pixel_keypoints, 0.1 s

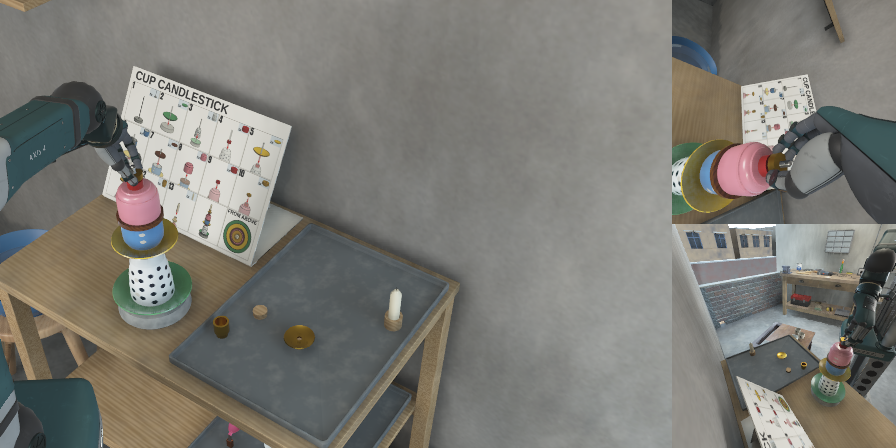R -347 -86 1347, 27 70 66, -19 -64 75, 20, tips 14 31 123, 24 65 125, 5 67 125. Base. Camera 1121, 3 -77 -64

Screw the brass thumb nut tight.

R271340505297433507298419499t504530488i498486496m500485494 B500500500
